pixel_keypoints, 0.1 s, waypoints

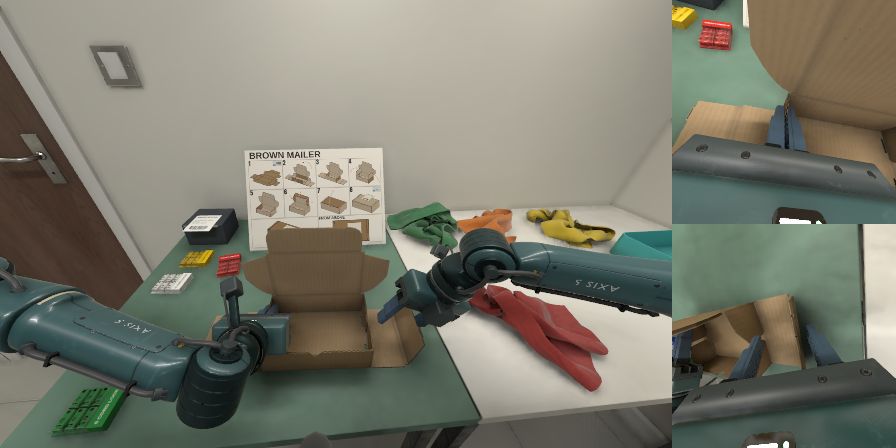R 122 189 438, -43 69 58, 90 35 26, 60. L -131 177 453, 0 2 100, 100 0 0, 2. Base. Camera 428, 0 -85 -52

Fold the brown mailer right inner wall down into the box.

R607593507541629496579649509 L413673517439632513431632513 B500500500
